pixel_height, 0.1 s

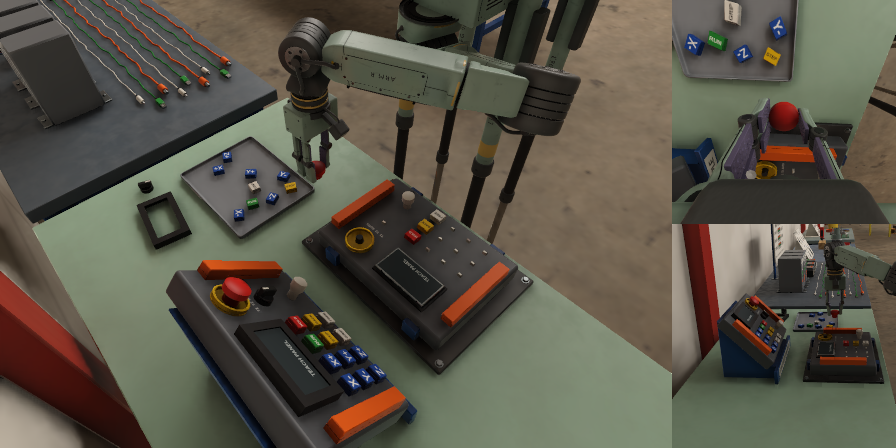R -60 605 651, 0 100 0, 72 0 69, 35. Base. Camera 716, -3 77 63, 100 3 0

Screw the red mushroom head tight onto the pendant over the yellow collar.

R330182111499480499465 B500500500
